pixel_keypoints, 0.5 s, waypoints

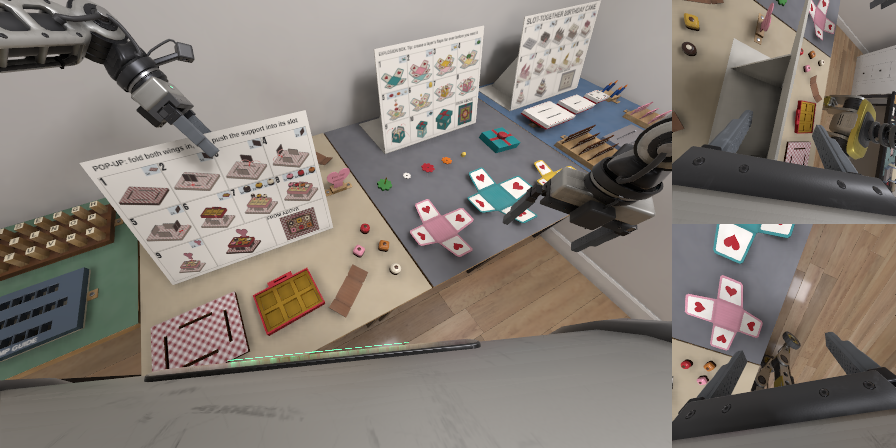R 396 13 429, 0 53 85, 87 42 -27, 110. L -246 -156 449, 56 63 53, 34 41 -85, 84. Base. Head -5 58. Camera 1343, 0 -53 -85

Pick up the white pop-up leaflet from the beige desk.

R768447500 L321306516378391558381384480 B500500500
